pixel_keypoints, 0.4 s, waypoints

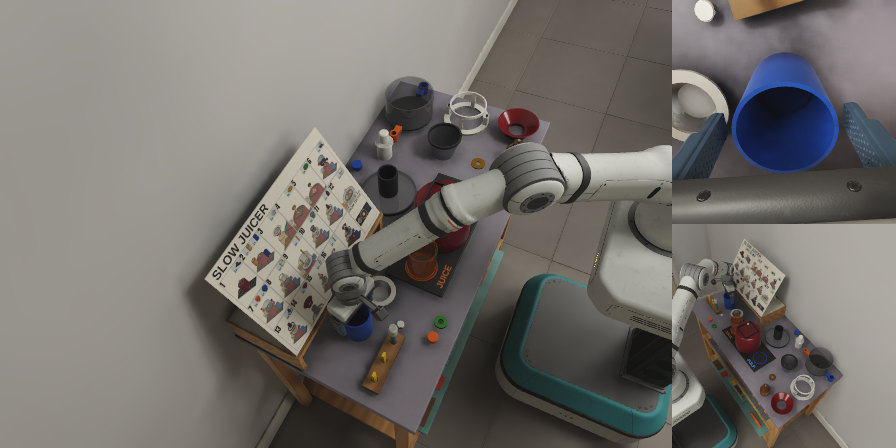R 45 211 1155, 12 53 84, -62 70 -35, 92. Camera 1177, -12 -53 -84

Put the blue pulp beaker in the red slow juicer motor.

R513601499529611496506655503
